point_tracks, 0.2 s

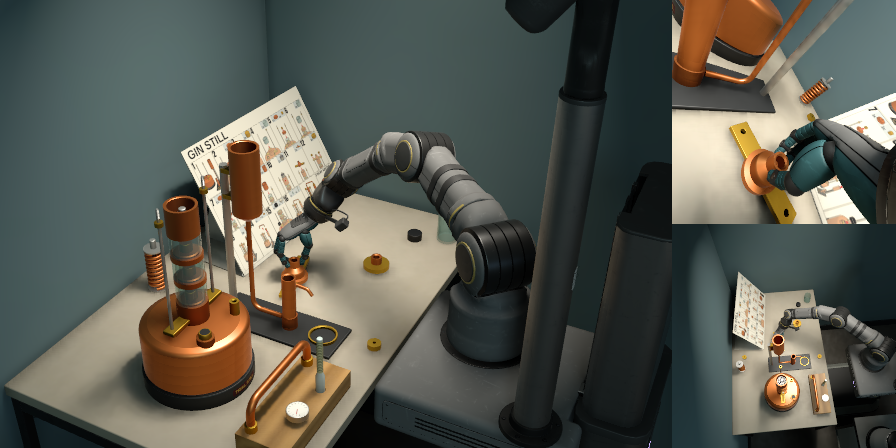R -89 80 1872, 1 85 52, -99 6 -8, 15, tips 12 25 103, 19 55 105, 3 52 104. Base. Camera 1841, 0 -85 -53
0: (291.7, 212.2, 1.809)
1: (301.8, 259.7, 1.874)
2: (285.4, 260.8, 1.871)
3: (0.012, 0.025, 0.103)
4: (0.019, 0.055, 0.105)
5: (0.003, 0.052, 0.104)
base: (0.000, 0.000, 0.000)

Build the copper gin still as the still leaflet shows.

0: (291.1, 195.6, 1.788)
1: (298.0, 244.4, 1.852)
2: (288.3, 245.0, 1.851)
3: (0.014, 0.043, 0.097)
4: (0.018, 0.041, 0.100)
5: (0.003, 0.048, 0.102)
